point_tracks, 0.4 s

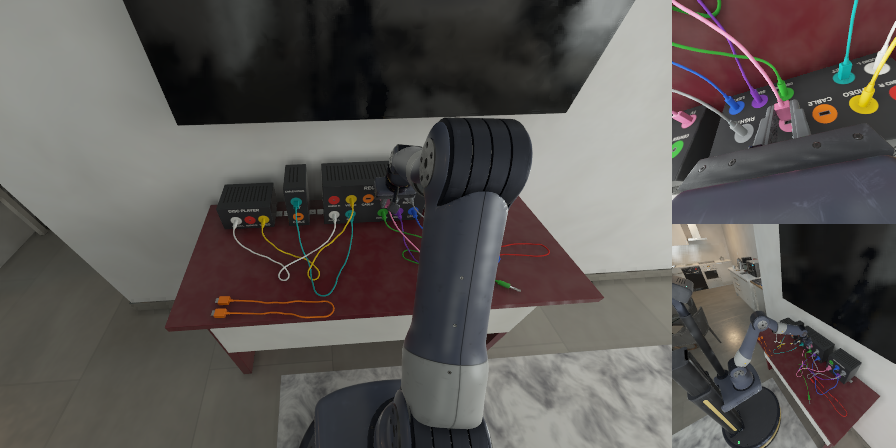R 161 -65 841, -2 37 93, -100 6 -5, 20. Base. Head -6 46. Camera 676, 0 -70 -72
0: (395.7, 182.3, 0.730)
1: (393.2, 201.8, 0.842)
2: (380.5, 202.4, 0.840)
base: (0.000, 0.000, 0.000)
head: (-0.100, 0.798)

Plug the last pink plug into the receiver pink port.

0: (395.0, 179.8, 0.736)
1: (389.5, 200.0, 0.848)
2: (383.2, 200.3, 0.847)
